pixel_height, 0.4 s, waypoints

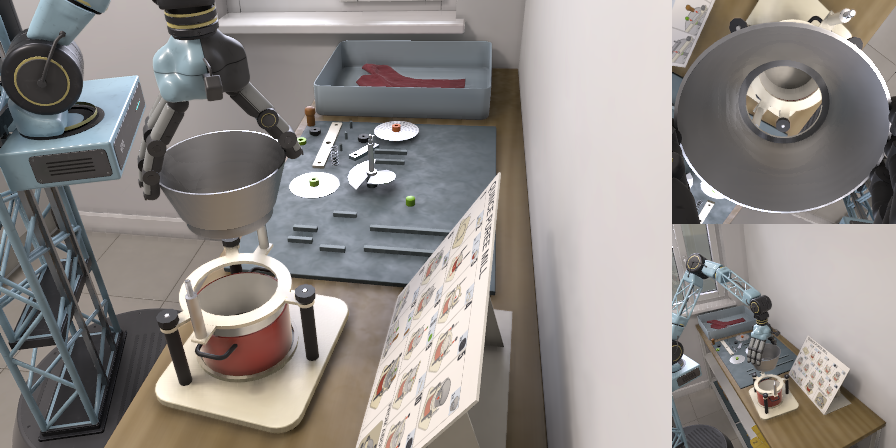R -183 382 732, 0 100 1, -96 0 -29, 152, tips 0 -101 171, 30 94 176, 0 98 173, -30 94 176. Base. Camera 711, -4 56 83, 100 7 0

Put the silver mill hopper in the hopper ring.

R218204278499500500500t500523510i500487505m500489505r500489504 B500500500
